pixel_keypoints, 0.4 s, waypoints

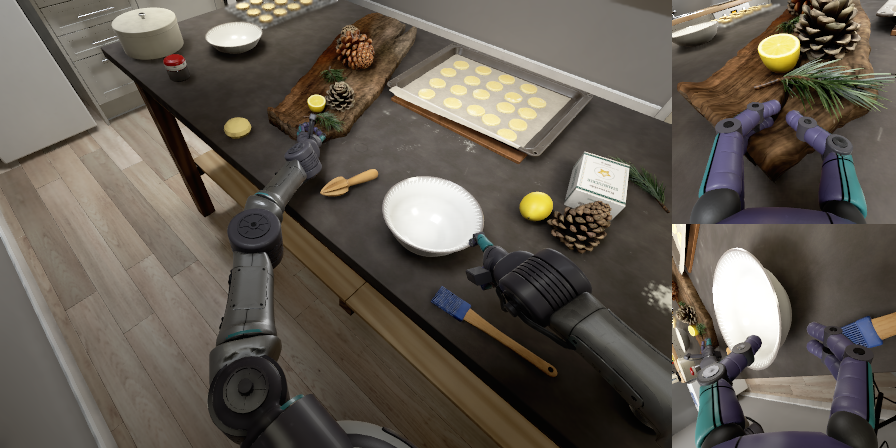R 216 51 519, 2 -8 100, 28 96 7, 34, tips 0 -23 96, 8 22 97, -8 22 97. L -58 -234 840, 6 -61 79, 96 26 13, 6, tips 0 7 95, 8 -8 97, -8 -13 99. Camera 557, 0 -61 -79

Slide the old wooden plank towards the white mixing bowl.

R678575501635526501643570500t500500500i500500500m500500500 L466399491476368493468365494t500504502i500500500m500509496
